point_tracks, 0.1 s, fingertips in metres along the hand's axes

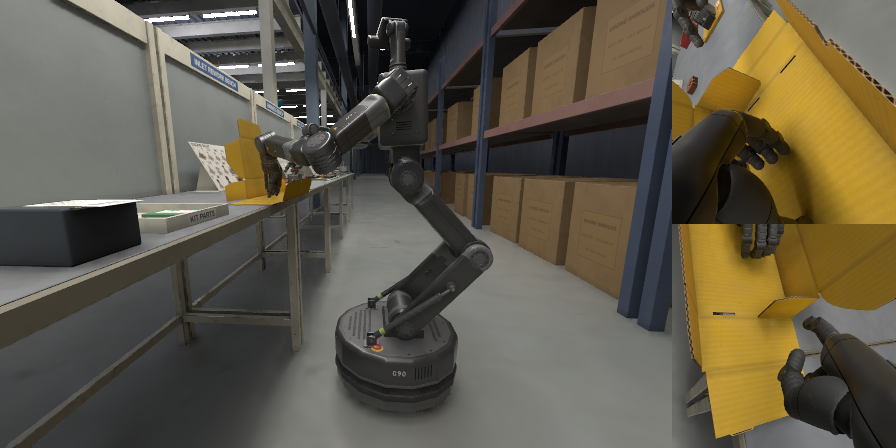R -174 -257 1517, 12 96 27, -74 26 -61, 0, tips 31 83 88, 27 143 97, 5 40 64, -10 37 59, -23 37 54. L -260 -125 1244, -20 95 23, -13 20 -97, 61, tips 16 -9 124, 21 -86 126, 4 -85 125, -13 -85 121, -28 -87 109. Base. Camera 938, -2 -98 -18
0: (296.6, 147.0, 1.485)
1: (301.9, 171.3, 1.524)
2: (298.6, 171.9, 1.511)
3 thumb: (0.031, 0.083, 0.088)
4 index: (0.027, 0.143, 0.097)
5 middle: (0.005, 0.040, 0.064)
6 ring: (-0.010, 0.037, 0.059)
7 little: (-0.023, 0.037, 0.054)
10: (276.1, 163.2, 1.217)
11: (268.3, 193.5, 1.204)
12: (274.8, 191.4, 1.283)
13 thumb: (0.016, -0.009, 0.124)
14 index: (0.021, -0.086, 0.126)
15 middle: (0.004, -0.085, 0.125)
16 ring: (-0.013, -0.085, 0.121)
17 little: (-0.028, -0.087, 0.109)
base: (0.000, 0.000, 0.000)

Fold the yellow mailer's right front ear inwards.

0: (296.5, 147.2, 1.485)
1: (301.8, 171.4, 1.524)
2: (298.6, 172.0, 1.512)
4 index: (0.027, 0.143, 0.096)
10: (276.7, 165.6, 1.220)
11: (268.8, 195.7, 1.205)
12: (275.3, 194.0, 1.283)
13 thumb: (0.016, -0.010, 0.124)
14 index: (0.022, -0.086, 0.126)
16 ring: (-0.013, -0.086, 0.121)
